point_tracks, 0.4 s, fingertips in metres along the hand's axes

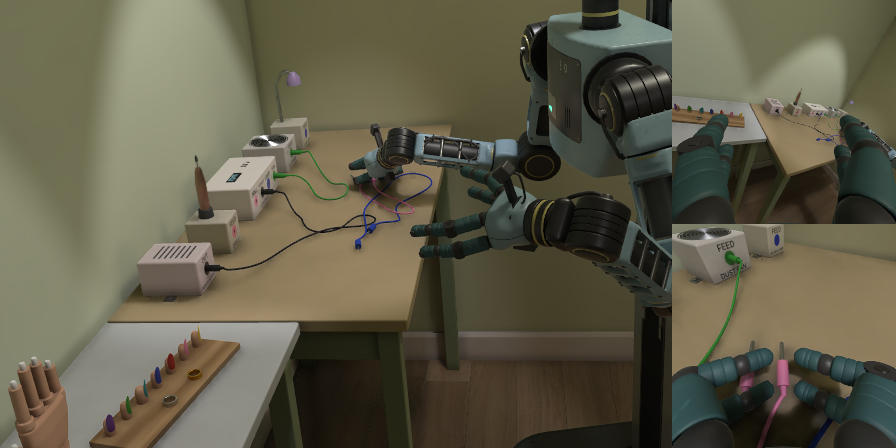R 85 -125 2166, -27 22 94, 91 -24 33, 17, tips 19 -17 109, 19 16 109, -19 17 109, -19 -17 110. L 157 -18 1209, -73 -11 67, 57 -63 52, 112, tips 19 66 131, 19 -66 131, -19 -66 131, -19 66 131. Base. Camera 1528, -11 -92 -38
0: (385.0, 158.5, 2.053)
1: (362.4, 174.3, 2.160)
2: (375.8, 171.0, 2.172)
3 thumb: (0.019, -0.017, 0.109)
4 index: (0.019, 0.016, 0.109)
5 middle: (-0.019, 0.017, 0.109)
6 ring: (-0.019, -0.017, 0.110)
10: (524.3, 219.5, 1.129)
11: (471.5, 181.4, 1.244)
12: (423.5, 240.6, 1.175)
13 thumb: (0.019, 0.066, 0.131)
14 index: (0.019, -0.066, 0.131)
15 middle: (-0.019, -0.066, 0.131)
16 ring: (-0.019, 0.066, 0.131)
base: (0.000, 0.000, 0.000)

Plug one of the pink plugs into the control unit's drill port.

0: (384.9, 159.0, 2.054)
1: (362.7, 174.7, 2.161)
2: (375.5, 171.6, 2.172)
3 thumb: (0.019, -0.014, 0.109)
4 index: (0.019, 0.014, 0.109)
5 middle: (-0.019, 0.015, 0.109)
6 ring: (-0.019, -0.015, 0.109)
10: (524.2, 219.5, 1.129)
11: (471.4, 181.5, 1.244)
12: (423.4, 240.7, 1.175)
